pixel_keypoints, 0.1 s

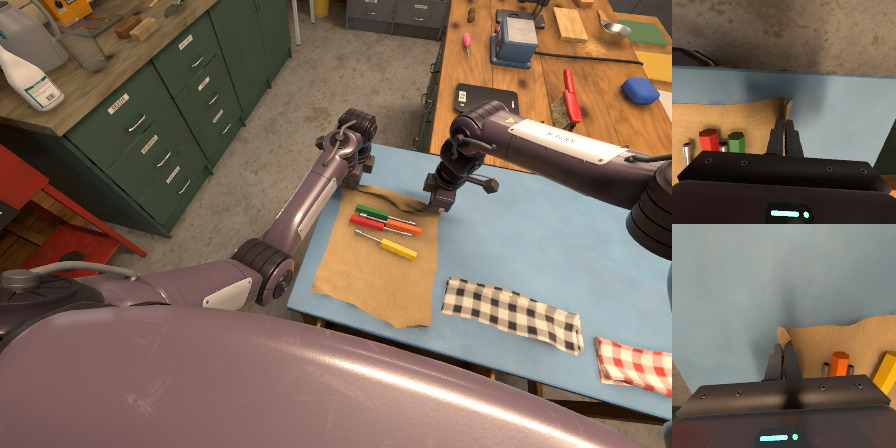R 260 -49 737, 3 43 90, -30 86 -40, 3. L 54 -117 777, 3 44 90, 30 -86 41, 3. Base. Camera 1517, 0 -51 -86

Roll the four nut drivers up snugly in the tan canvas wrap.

R608430532594466525593479518 L520394528519436518518442521 B500500500
